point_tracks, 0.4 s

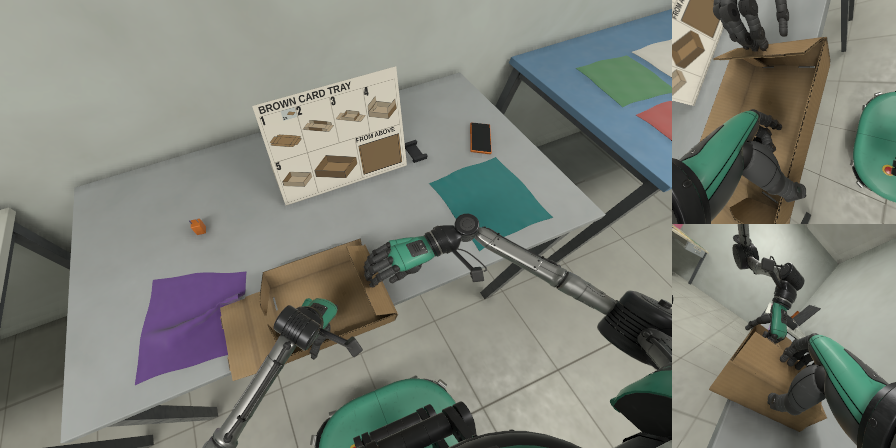R 113 134 746, -48 60 64, -81 -3 -58, 53, tips 15 13 124, 21 80 125, 4 82 125, -12 82 121, -28 83 109. L -30 261 743, -7 73 68, -36 62 -70, 66, tips 15 8 123, 15 -103 125, 6 -44 74, -10 -40 66, -21 -39 59. Base. Camera 1601, -4 -51 -86
0: (414.8, 252.1, 0.670)
1: (393.2, 278.0, 0.768)
2: (371.0, 280.2, 0.725)
3: (0.015, 0.013, 0.124)
4: (0.021, 0.080, 0.125)
5: (0.004, 0.082, 0.125)
6: (-0.012, 0.082, 0.121)
7: (-0.028, 0.083, 0.109)
10: (325.2, 304.9, 0.661)
11: (315.2, 348.7, 0.713)
12: (329.3, 317.6, 0.773)
13: (0.015, 0.008, 0.123)
14: (0.015, -0.103, 0.125)
15: (0.006, -0.044, 0.074)
16: (-0.010, -0.040, 0.066)
17: (-0.021, -0.039, 0.059)
base: (0.000, 0.000, 0.000)

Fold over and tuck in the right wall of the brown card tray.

0: (410.3, 255.2, 0.677)
1: (389.5, 280.4, 0.775)
2: (367.6, 282.7, 0.733)
4: (0.021, 0.081, 0.125)
5: (0.004, 0.080, 0.125)
6: (-0.012, 0.081, 0.121)
10: (325.2, 306.6, 0.670)
11: (317.7, 350.2, 0.720)
12: (328.1, 323.8, 0.774)
13: (0.015, 0.011, 0.123)
14: (0.017, -0.092, 0.128)
